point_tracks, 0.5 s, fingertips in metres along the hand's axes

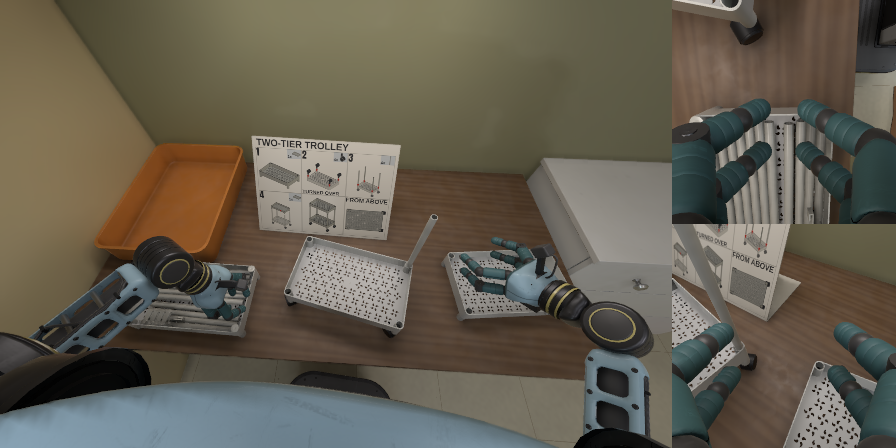R 309 70 561, -39 -36 85, 89 -38 25, 70, tips 19 -43 131, 19 43 131, -19 43 131, -19 -43 131. L -230 176 611, 21 52 83, -11 85 -51, 18, tips 18 17 131, 19 -17 131, -19 -17 131, -19 17 131. Base. Head 8 56. Camera 749, 0 -56 -83
0: (540.3, 288.5, 0.459)
1: (464.6, 265.0, 0.549)
2: (496.7, 247.5, 0.572)
3 thumb: (0.019, -0.043, 0.131)
4 index: (0.019, 0.043, 0.131)
5 middle: (-0.019, 0.043, 0.131)
6 ring: (-0.019, -0.043, 0.131)
10: (202.6, 281.6, 0.512)
11: (232.7, 307.5, 0.602)
12: (237.7, 291.0, 0.621)
13 thumb: (0.018, 0.017, 0.131)
14 index: (0.019, -0.017, 0.131)
15 middle: (-0.019, -0.017, 0.131)
16 ring: (-0.019, 0.017, 0.131)
base: (0.000, 0.000, 0.000)
head: (0.140, 0.977)

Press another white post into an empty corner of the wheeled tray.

0: (540.2, 288.4, 0.459)
1: (464.6, 264.9, 0.550)
2: (496.6, 247.5, 0.572)
10: (208.7, 284.7, 0.547)
11: (232.4, 310.9, 0.635)
12: (236.9, 295.3, 0.656)
16 ring: (-0.019, 0.017, 0.132)
